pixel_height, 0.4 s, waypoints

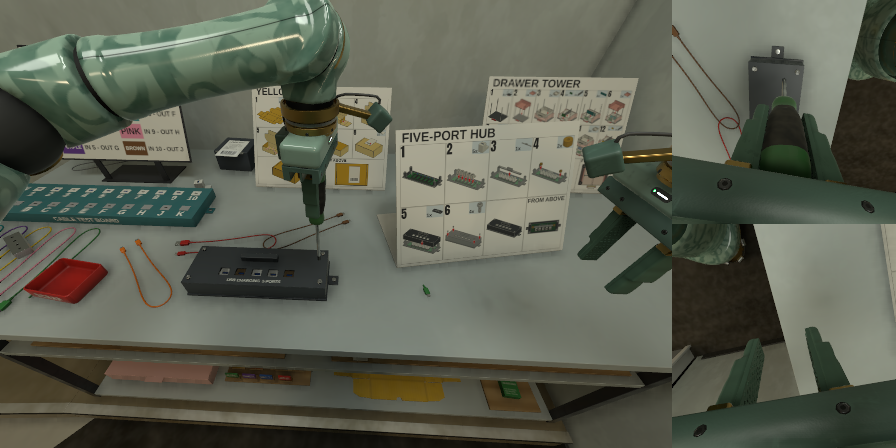R 327 246 191, 1 100 0, 6 0 100, 39. L -32 247 318, -1 100 0, -20 0 -98, 29. Base. Camera 476, 0 68 74, 100 0 0

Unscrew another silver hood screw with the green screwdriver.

R606266230 L316196229500606500490 B500500500
